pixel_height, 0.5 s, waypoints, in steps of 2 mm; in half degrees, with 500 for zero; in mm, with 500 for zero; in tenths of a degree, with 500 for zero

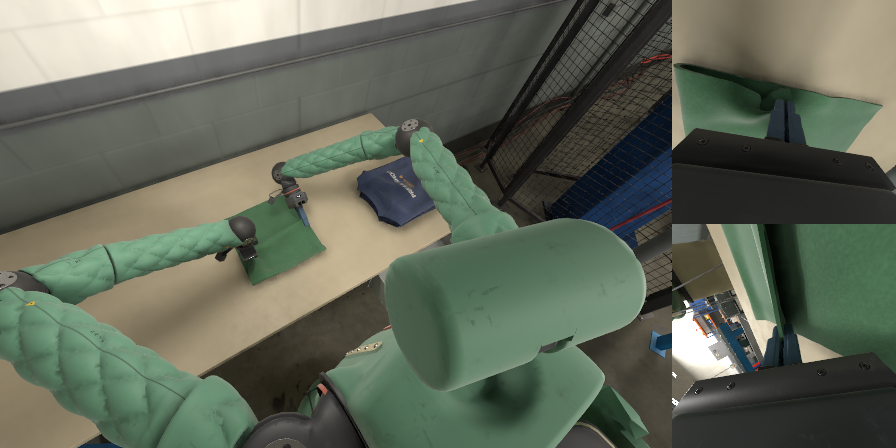R -29 993 682, 45 60 -66, -33 80 50, 3. L -237 993 536, -11 98 16, -55 -20 81, 2. Base. Camera 1828, 7 82 57, 100 -9 0

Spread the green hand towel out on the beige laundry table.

R305222418500499500511 L244253416501500500512
